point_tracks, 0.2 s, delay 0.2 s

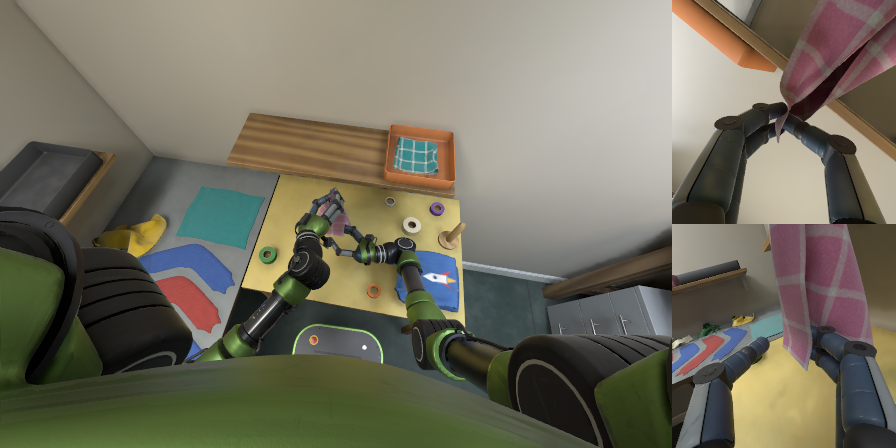R -1 39 876, -85 -46 26, 52 -66 54, 32, tips 0 -25 145, 12 24 146, -12 24 146. L -5 -82 713, 49 -78 40, -76 -15 64, 0, tips 0 4 141, 12 -5 145, -12 -4 144. Base. Camera 957, 0 -46 -89
0: (365.7, 251.2, 0.845)
1: (330.9, 239.5, 0.862)
2: (338.6, 229.2, 0.890)
3: (0.000, -0.025, 0.145)
4: (0.012, 0.024, 0.146)
5: (-0.012, 0.024, 0.146)
10: (310.7, 227.5, 0.666)
11: (330.6, 193.6, 0.720)
12: (336.0, 194.1, 0.707)
13: (0.000, 0.004, 0.141)
14: (0.012, -0.005, 0.145)
15: (-0.012, -0.004, 0.144)
base: (0.000, 0.000, 0.000)

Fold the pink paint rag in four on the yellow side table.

0: (365.4, 251.0, 0.846)
1: (331.1, 238.8, 0.864)
2: (337.9, 229.7, 0.889)
3: (0.000, -0.019, 0.143)
4: (0.012, 0.020, 0.145)
5: (-0.012, 0.019, 0.145)
10: (310.8, 227.5, 0.666)
11: (330.7, 193.5, 0.720)
12: (336.1, 194.1, 0.707)
13: (0.000, -0.010, 0.133)
14: (0.012, 0.007, 0.138)
15: (-0.012, 0.007, 0.139)
base: (0.000, 0.000, 0.001)
